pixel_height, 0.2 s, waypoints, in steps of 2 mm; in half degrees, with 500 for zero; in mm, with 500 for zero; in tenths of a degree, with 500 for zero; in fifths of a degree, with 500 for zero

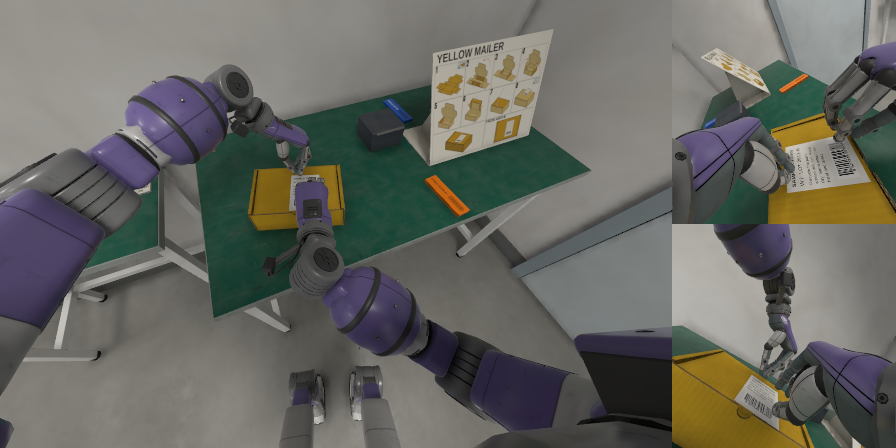R -63 420 320, -5 77 64, -7 -64 76, 16, tips 14 30 124, 23 63 127, 3 60 126, -13 64 123. L -103 429 423, -2 99 -15, -94 -7 -34, 0, tips 13 -44 122, 22 -51 125, 3 -54 125, -13 -51 122. Base. Head -4 59. Camera 1315, 0 86 52, 100 0 0

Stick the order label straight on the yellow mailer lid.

R306204475500500501536t500482499i498518498m501519499r500517499 L263167468501499500553t501531502i501468501m500473500r500470501 B500500500 E500500
